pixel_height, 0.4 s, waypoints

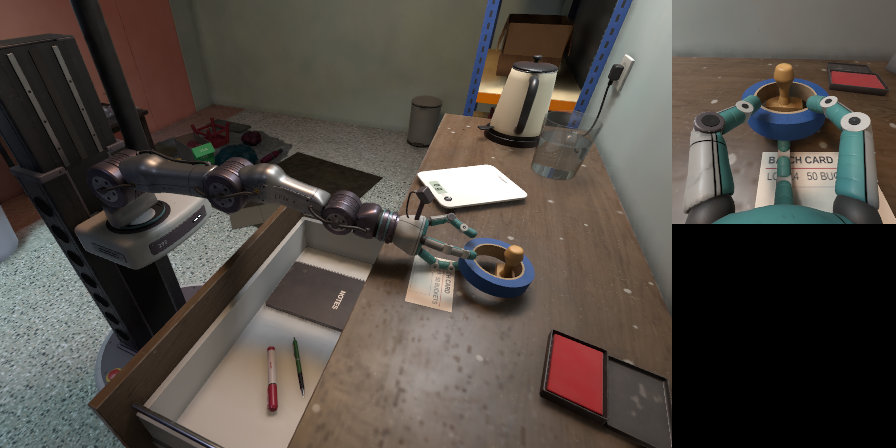R 224 400 456, 94 14 -31, -34 50 -80, 52, tips 0 -33 124, 28 16 123, -29 17 123. Camera 654, 0 60 80, 100 1 0

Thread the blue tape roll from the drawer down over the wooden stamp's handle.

R467246261498500495535t500481500i517510500m475514497
